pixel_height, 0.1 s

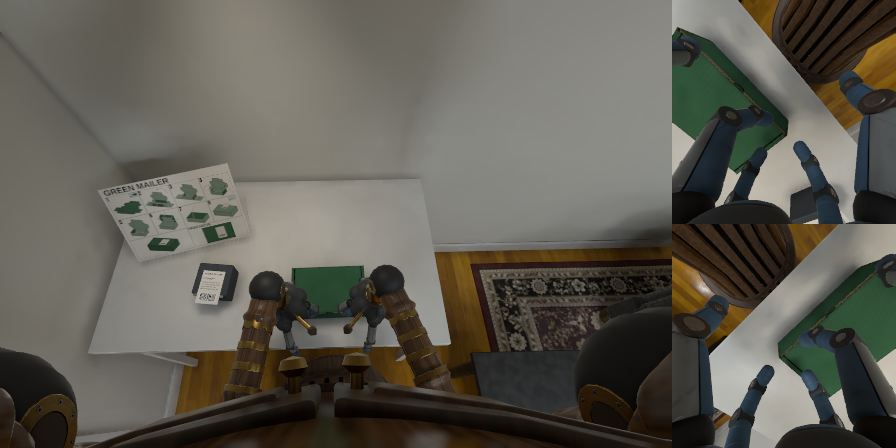R 83 1013 247, -12 99 0, -7 -1 100, 139, tips 0 -108 178, 43 0 180, 3 50 179, -35 0 179. L -125 1011 234, 12 99 1, 7 0 -100, 140, tips 0 108 178, 35 0 179, 0 -52 179, -34 0 179. Base. Camera 1140, 0 88 48, 100 0 0

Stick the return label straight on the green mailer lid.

R362310127500500500501t500500501i500500500m498501500r500500500 L294315129500500500501t500500500i500499500m500499500r500500500 B500500500
